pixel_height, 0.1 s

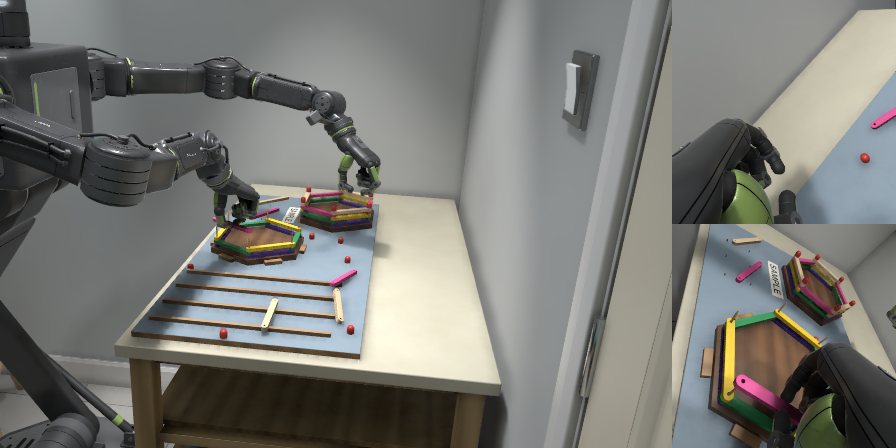R -199 476 1274, 0 100 1, 59 -1 81, 2, tips 18 34 106, 19 57 108, 7 44 68, -10 41 60, -21 41 54. L 70 418 1374, -5 99 -10, -88 0 47, 8, tips 17 -30 107, 18 -64 108, 6 -44 74, -10 -40 66, -21 -39 60. Base. Camera 557, 2 34 94, 100 -5 0

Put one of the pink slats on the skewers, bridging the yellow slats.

R233229077500500500499t500503499i500498499m500500500r500500500l500500499 L356195138500500500500t500500500i500500500m501500500r500500500l499500499 B500500500
